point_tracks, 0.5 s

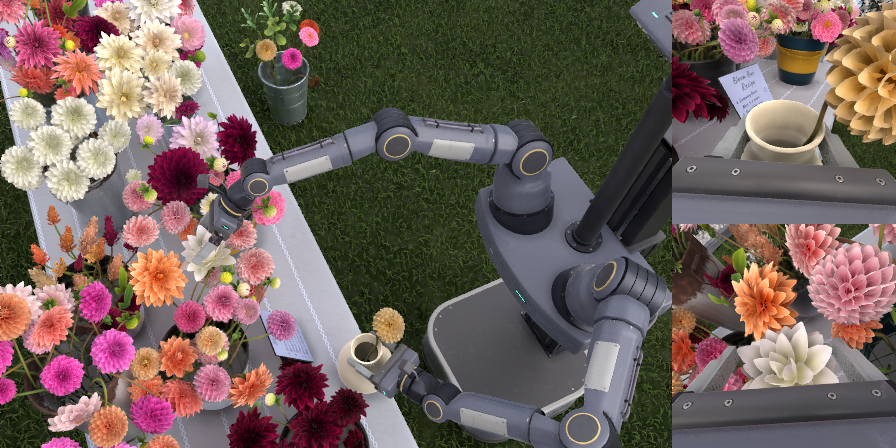R -320 46 1511, -65 67 37, -13 -58 81, 110. L 64 291 1506, -74 -40 54, 64 -66 39, 73. Camera 1608, -1 -52 -86
0: (228.1, 207.9, 1.467)
1: (196.7, 259.9, 1.459)
2: (198.8, 226.5, 1.564)
10: (403.7, 375.7, 1.441)
11: (374.7, 333.9, 1.524)
12: (349.9, 363.3, 1.488)

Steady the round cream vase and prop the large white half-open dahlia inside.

0: (225.4, 209.0, 1.471)
1: (195.6, 261.7, 1.462)
2: (196.2, 228.4, 1.566)
10: (403.6, 375.5, 1.441)
11: (374.3, 334.2, 1.523)
12: (350.2, 362.7, 1.489)
